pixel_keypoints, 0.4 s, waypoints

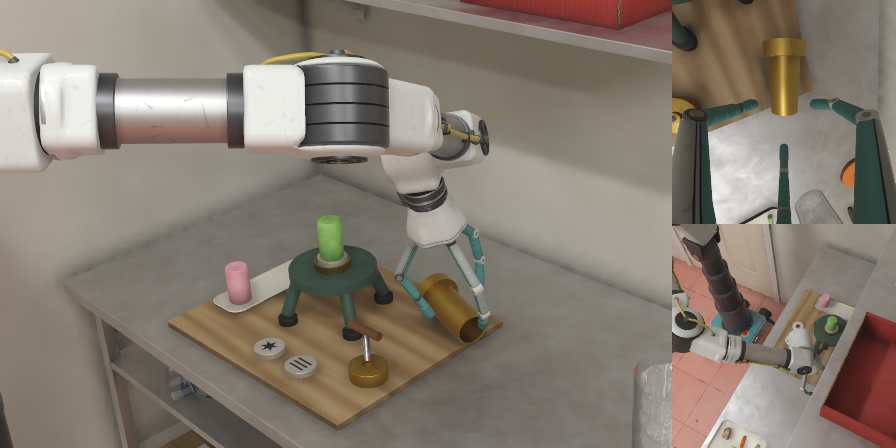R 190 121 1510, 31 76 57, 95 -22 -23, 90, tips 0 -51 200, 45 26 200, -44 25 200. Camera 873, -8 -90 -44

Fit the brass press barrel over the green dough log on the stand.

R612566519596664518669641518t500500500i500500500m500500500
